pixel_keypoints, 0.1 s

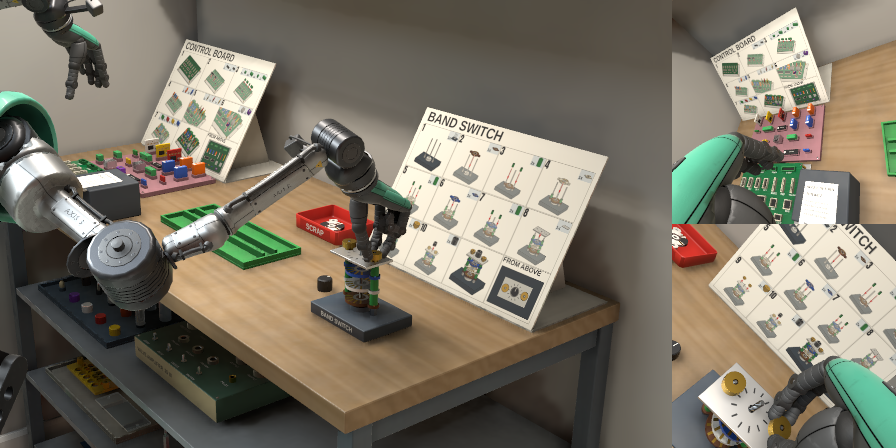R 57 42 1495, -2 94 33, 66 -24 71, 11, tips 14 35 124, 24 59 124, 6 63 124, -10 41 57, -21 41 52. L -483 -265 1867, -1 94 34, -32 32 -89, 96, tips 15 12 123, 21 -106 124, 4 -106 125, -13 -107 122, -28 -104 102. Base. Camera 1525, 1 -94 -34

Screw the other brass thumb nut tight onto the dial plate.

R539427501531538506542536497t503529487i497489495m500488495r499501499l500501500 L247202501 B500500500
